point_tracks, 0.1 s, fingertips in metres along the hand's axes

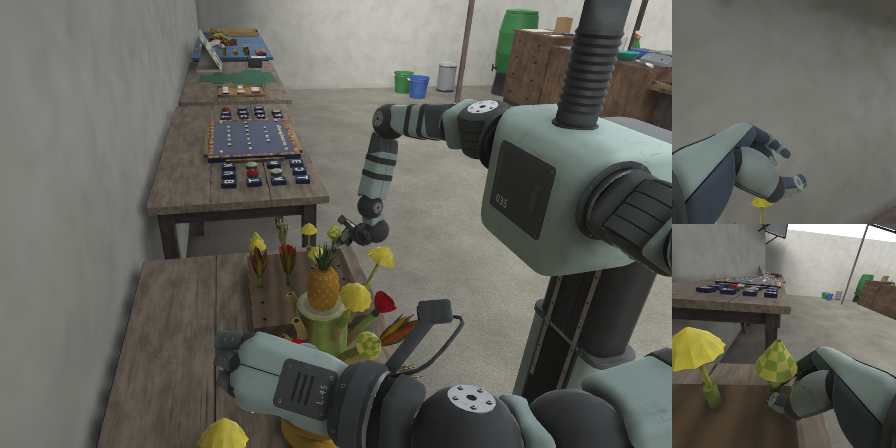R -2 62 1447, -69 56 46, 20 -46 87, 2, tips 13 28 104, 13 49 105, 6 37 59, -9 34 53. L -79 111 422, -49 9 87, 83 36 43, 16, tips 13 -19 104, 13 -59 105, 6 -36 62, -9 -33 55. Base. Camera 1513, 3 -88 -47
0: (362.7, 221.2, 1.392)
1: (333.7, 245.2, 1.437)
2: (335.2, 241.6, 1.456)
3 thumb: (0.013, 0.028, 0.104)
4 index: (0.013, 0.049, 0.105)
5 middle: (0.006, 0.037, 0.059)
6 ring: (-0.009, 0.034, 0.053)
10: (305.4, 373.1, 0.318)
11: (264.4, 352.8, 0.429)
12: (227.7, 343.0, 0.414)
13 thumb: (0.013, -0.019, 0.104)
14 index: (0.013, -0.059, 0.105)
15 middle: (0.006, -0.036, 0.062)
16 ring: (-0.009, -0.033, 0.055)
base: (0.000, 0.000, 0.000)

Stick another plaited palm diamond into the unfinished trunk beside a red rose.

0: (362.7, 212.1, 1.378)
1: (333.7, 236.8, 1.424)
2: (335.0, 233.5, 1.441)
3 thumb: (0.014, 0.036, 0.102)
4 index: (0.015, 0.039, 0.102)
5 middle: (0.005, 0.037, 0.056)
6 ring: (-0.009, 0.034, 0.052)
10: (306.1, 372.7, 0.318)
11: (264.9, 352.7, 0.429)
12: (228.1, 342.7, 0.414)
14 index: (0.013, -0.060, 0.105)
15 middle: (0.005, -0.037, 0.062)
